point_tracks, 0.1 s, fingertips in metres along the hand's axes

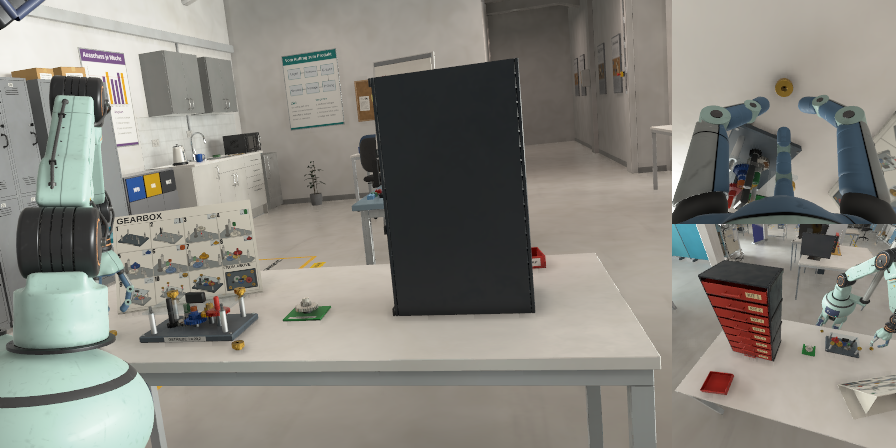R -569 214 1574, 12 98 16, 23 -19 95, 40, tips 0 -28 147, 24 14 146, -25 14 147. Base. Camera 472, -12 -98 -16
0: (101.1, 261.5, 1.555)
1: (102.9, 311.3, 1.546)
2: (116.6, 303.8, 1.603)
3 thumb: (0.000, -0.028, 0.147)
4 index: (0.024, 0.014, 0.146)
5 middle: (-0.025, 0.014, 0.147)
base: (0.000, 0.000, 0.000)

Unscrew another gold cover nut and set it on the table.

0: (106.7, 251.3, 1.557)
1: (104.7, 300.9, 1.553)
2: (125.6, 294.0, 1.599)
